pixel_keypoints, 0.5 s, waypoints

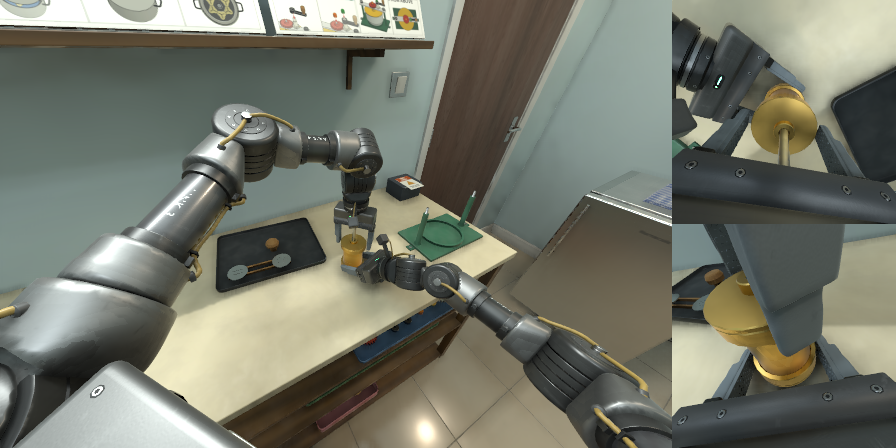R 57 121 726, -63 -2 77, 70 -43 57, 73. L 53 53 677, 1 80 60, -93 -21 30, 85. Base. Camera 554, 0 -79 -61

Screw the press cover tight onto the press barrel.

R546562501508564504524544496 L518475500504520496530530505 B500500500
